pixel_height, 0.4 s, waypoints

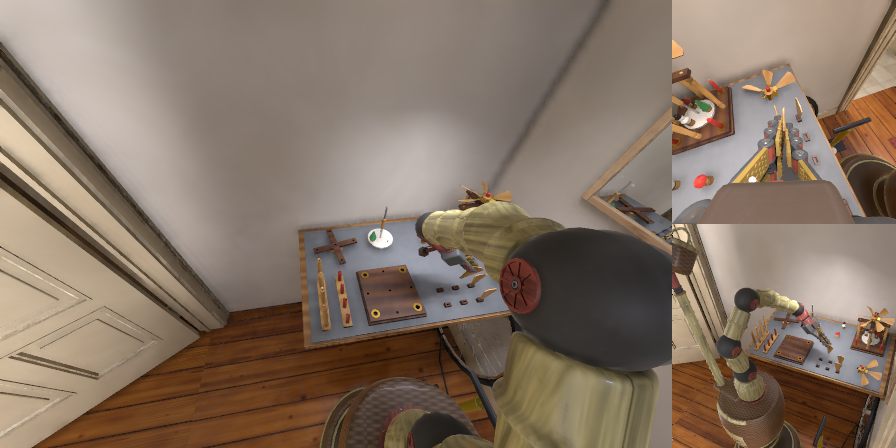R 447 637 413, 69 72 2, -11 13 -99, 2. Base. Camera 825, 0 72 69, 100 0 0

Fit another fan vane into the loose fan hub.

R493275220518550542499 B500500500
